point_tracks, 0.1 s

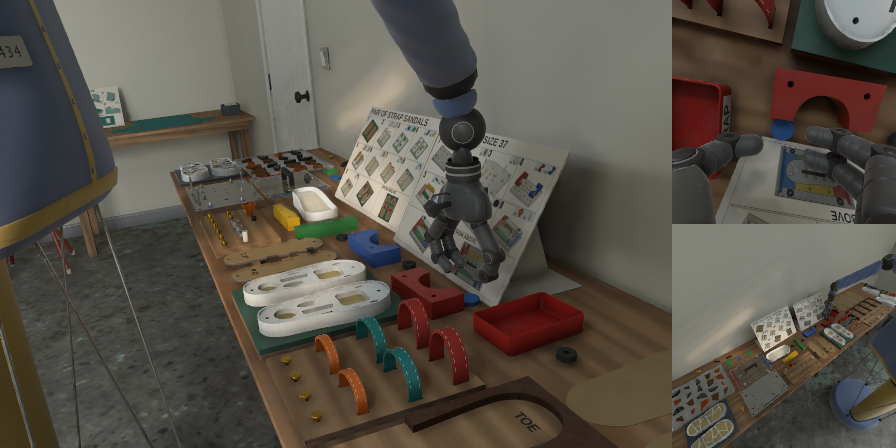R 235 90 1047, 9 94 32, -48 -24 85, 46, tips 0 -35 159, 15 33 161, -15 33 160. Base. Camera 474, -9 -94 -32
0: (463.2, 209.5, 1.009)
1: (477.4, 278.3, 1.019)
2: (452.9, 266.9, 1.075)
3: (0.000, -0.035, 0.159)
4: (0.015, 0.033, 0.161)
5: (-0.015, 0.033, 0.160)
base: (0.000, 0.000, 0.000)

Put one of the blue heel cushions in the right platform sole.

0: (463.9, 211.7, 1.010)
1: (478.0, 280.3, 1.021)
2: (453.6, 268.9, 1.077)
4: (0.015, 0.034, 0.160)
